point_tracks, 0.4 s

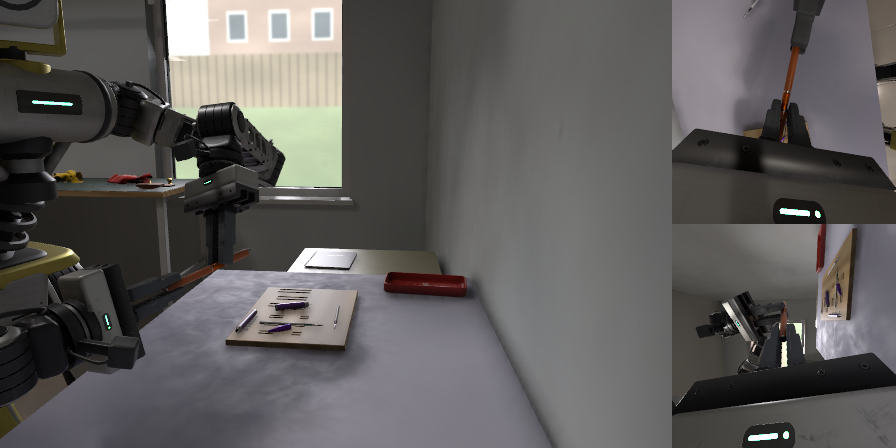R -210 79 629, 51 -25 82, 20 96 17, 8. L -164 47 705, 6 96 -27, -81 20 55, 11. Base. Camera 334, 0 -98 -19
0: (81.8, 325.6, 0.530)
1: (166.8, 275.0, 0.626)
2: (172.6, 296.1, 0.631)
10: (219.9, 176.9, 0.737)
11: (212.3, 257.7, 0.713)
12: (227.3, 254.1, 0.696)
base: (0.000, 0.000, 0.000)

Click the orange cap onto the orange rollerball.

0: (81.9, 325.6, 0.530)
1: (167.7, 277.9, 0.627)
2: (171.9, 293.0, 0.630)
10: (219.9, 178.6, 0.737)
11: (214.9, 258.8, 0.711)
12: (224.6, 256.4, 0.700)
